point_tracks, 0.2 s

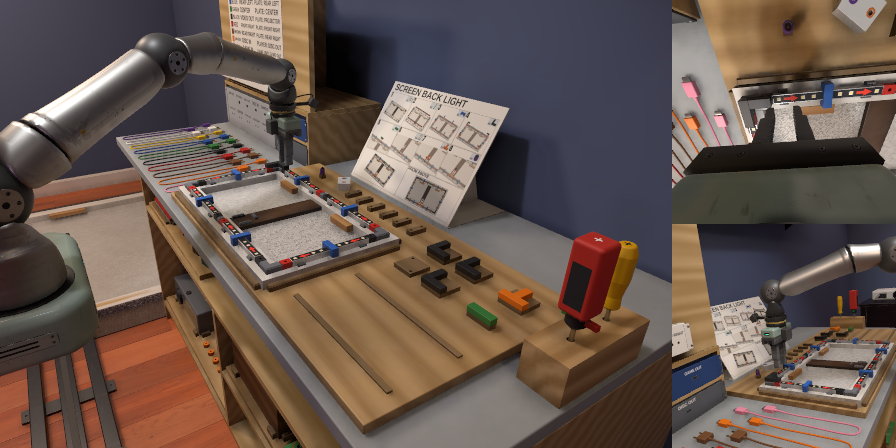R -137 -177 1309, 1 90 45, 52 38 -76, 26. Camera 502, 0 -90 -44
0: (282.4, 114.3, 1.256)
1: (281.1, 155.8, 1.327)
2: (288.6, 160.4, 1.292)

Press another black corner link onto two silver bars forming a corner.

0: (296.2, 116.4, 1.208)
1: (294.5, 159.1, 1.282)
2: (303.5, 164.3, 1.244)
